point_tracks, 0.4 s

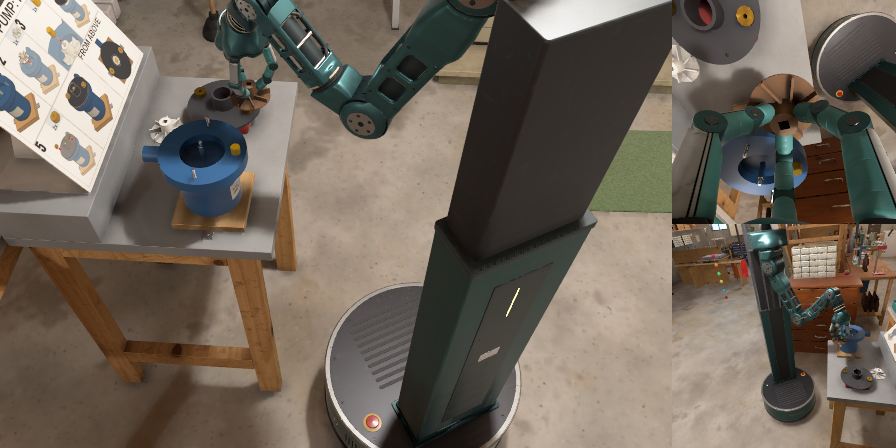R -172 -275 1239, 0 60 80, 67 60 -44, 22, tips 0 -19 152, 17 10 152, -17 10 152. Base. Camera 1050, 0 -59 -81
0: (240.5, 32.2, 1.142)
1: (241.3, 78.1, 1.248)
2: (254.2, 88.8, 1.229)
3: (0.000, -0.019, 0.152)
4: (0.017, 0.010, 0.152)
5: (-0.017, 0.010, 0.152)
base: (0.000, 0.000, 0.000)

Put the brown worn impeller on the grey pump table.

0: (247.5, 33.1, 1.156)
1: (250.4, 79.8, 1.260)
2: (258.8, 86.8, 1.248)
3: (0.000, -0.012, 0.148)
4: (0.006, 0.003, 0.146)
5: (-0.005, 0.003, 0.146)
